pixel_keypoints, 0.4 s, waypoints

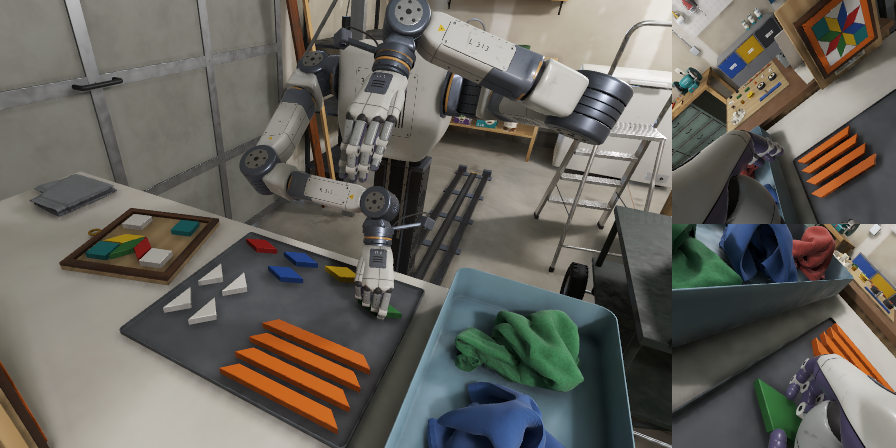R 93 180 856, -3 86 52, -9 51 -85, 20, tips 17 22 107, 17 70 107, 6 44 71, -10 40 63, -21 39 57. L 43 -107 660, -3 86 52, 45 -45 77, 96, tips 15 12 123, 21 -106 124, 4 -106 125, -13 -107 122, -28 -104 102. Base. Camera 608, 3 -86 -52

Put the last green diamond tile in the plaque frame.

R534531488530595482530607497t500510497i502488496m500500495r500500496l500500496 B500500500
